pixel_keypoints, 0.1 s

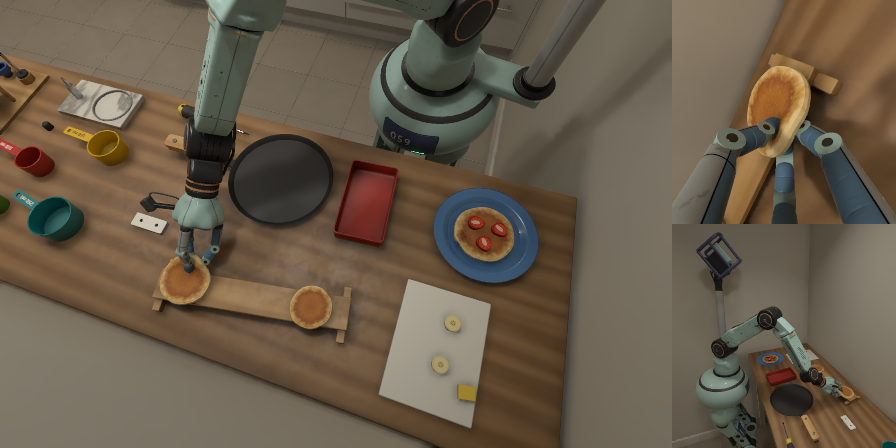R -292 80 714, -23 92 31, 24 -26 94, 1, tips 0 -11 149, 5 5 149, -6 5 149. Base. Camera 723, -4 -40 -92

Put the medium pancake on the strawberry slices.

R360470473350556478356552470t500507497i494495496m505496497 B500500500
